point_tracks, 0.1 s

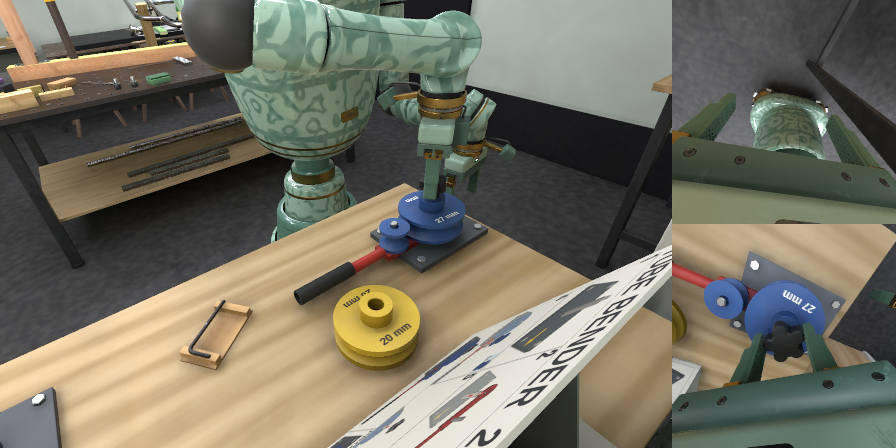R 160 -68 641, 5 81 58, 29 -57 77, 45. L 300 -64 924, 6 82 58, -68 45 -57, 110. Base. Camera 1252, -6 -82 -58
0: (438.7, 111.9, 0.571)
1: (428.9, 192.0, 0.616)
2: (432.8, 173.2, 0.666)
10: (466.2, 150.5, 0.855)
11: (445.4, 208.1, 0.887)
12: (472.3, 185.7, 0.961)
base: (0.000, 0.000, 0.000)

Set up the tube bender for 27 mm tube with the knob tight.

0: (440.7, 111.8, 0.569)
1: (424.5, 189.1, 0.623)
2: (441.9, 176.0, 0.655)
10: (466.5, 150.6, 0.855)
11: (445.7, 208.3, 0.887)
12: (472.5, 185.9, 0.961)
